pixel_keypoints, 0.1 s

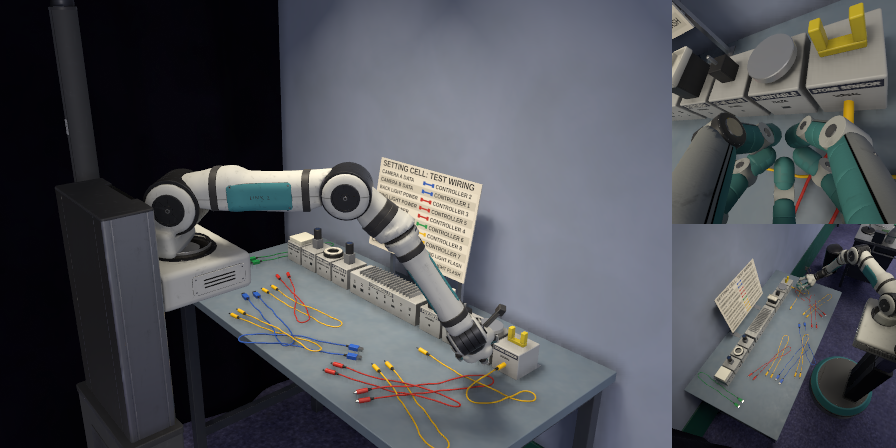R 350 300 1579, 28 25 93, -17 96 -21, 17, tips 0 -17 145, 15 -5 145, 9 13 145, -9 13 145, -14 -4 145. Base. Camera 1748, 0 -94 -34

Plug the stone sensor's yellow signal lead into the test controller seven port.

R635662509628666510629683508t500499501i503499502m502502502r498502502l497499502 B500500500
